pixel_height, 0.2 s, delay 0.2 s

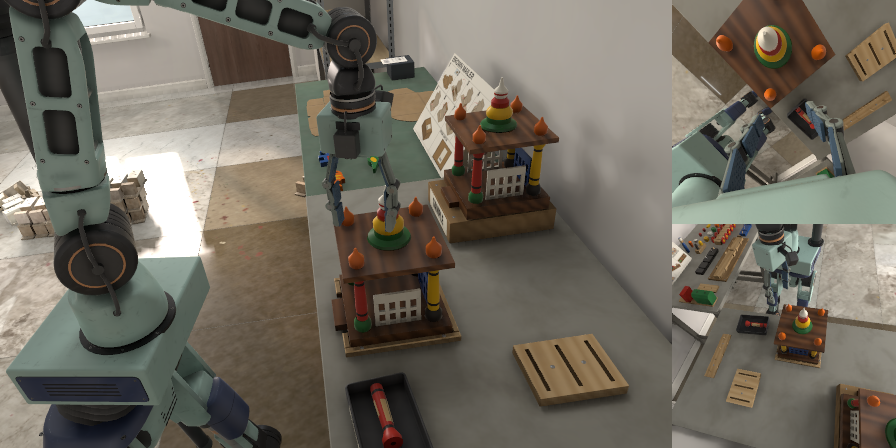R -2 453 696, 1 100 1, 94 0 -33, 75. Base. Camera 765, -6 55 83, 99 10 0

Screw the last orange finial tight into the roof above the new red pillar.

R396232315499436500499
